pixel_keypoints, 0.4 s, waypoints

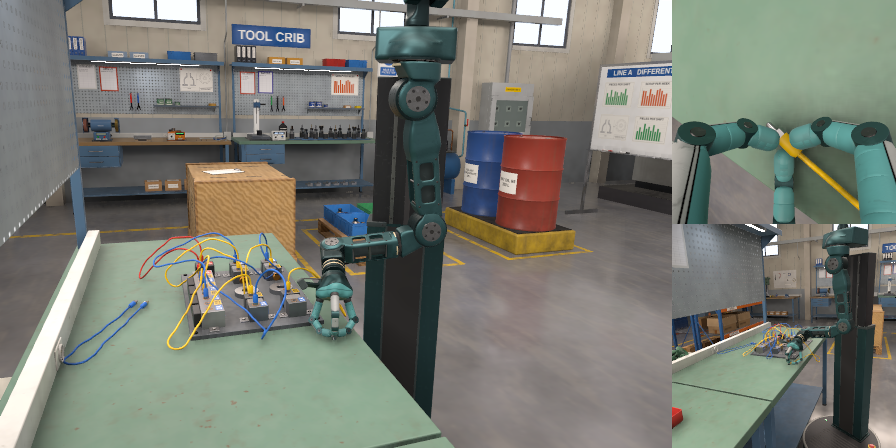R -4 271 1229, 1 95 -33, -5 33 94, 12, tips 0 -14 135, 13 7 136, -13 7 136. Base. Camera 1414, 2 -97 -24

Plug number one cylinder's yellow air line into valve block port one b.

R497593500498666505497668495t500506497i488493491m512493491 B500500500
